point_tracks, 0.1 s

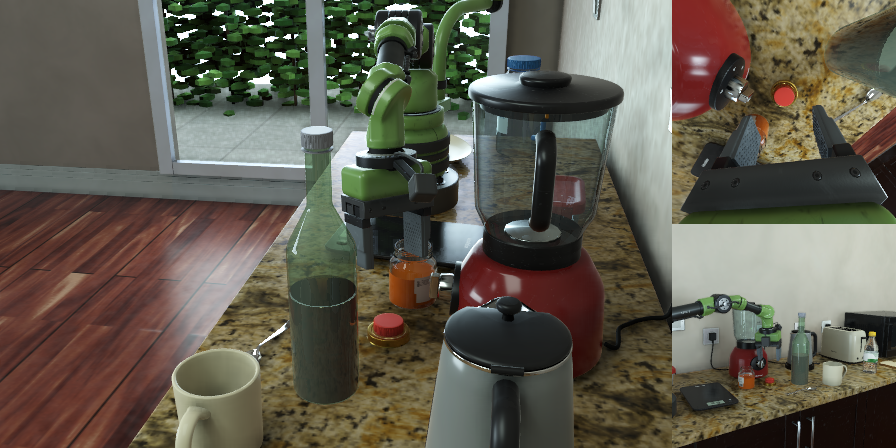R 63 31 859, 5 96 26, -88 17 -45, 65. Camera 1316, -3 -92 -39
0: (384.7, 148.4, 0.828)
1: (418.0, 242.4, 0.879)
2: (357.5, 255.7, 0.840)

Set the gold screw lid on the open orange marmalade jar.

0: (384.7, 150.9, 0.830)
1: (418.0, 244.6, 0.880)
2: (357.7, 258.1, 0.841)
